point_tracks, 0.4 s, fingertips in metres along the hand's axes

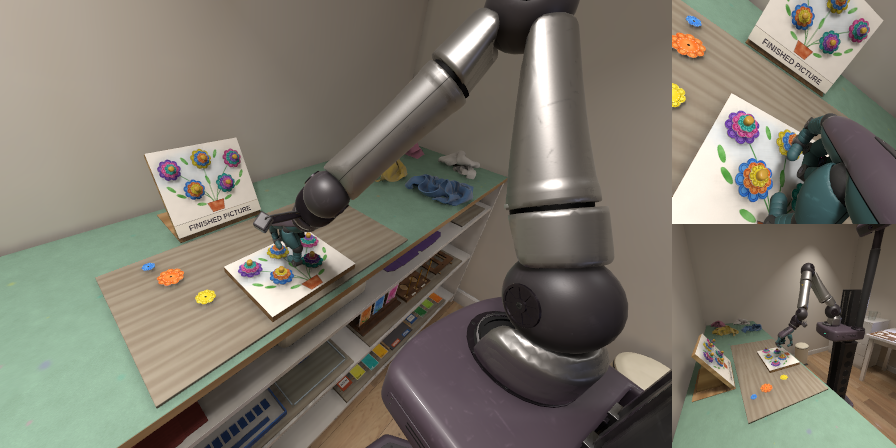R -112 71 670, -9 83 56, -59 -49 64, 22, tips 16 21 106, 17 72 108, 7 44 72, -10 41 63, -22 39 57. Base. Camera 542, 9 -83 -56
0: (284.1, 209.0, 0.603)
1: (289.2, 260.4, 0.656)
2: (280.0, 249.8, 0.683)
3 thumb: (0.016, 0.021, 0.106)
4 index: (0.017, 0.072, 0.108)
5 middle: (0.007, 0.044, 0.072)
6 ring: (-0.010, 0.041, 0.063)
7 little: (-0.022, 0.039, 0.057)
base: (0.000, 0.000, 0.000)

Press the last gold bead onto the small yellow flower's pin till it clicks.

0: (292.8, 200.8, 0.561)
1: (297.4, 256.4, 0.614)
2: (287.4, 245.5, 0.641)
3 thumb: (0.017, 0.022, 0.106)
4 index: (0.016, 0.072, 0.108)
5 middle: (0.007, 0.043, 0.074)
6 ring: (-0.010, 0.041, 0.064)
7 little: (-0.021, 0.039, 0.059)
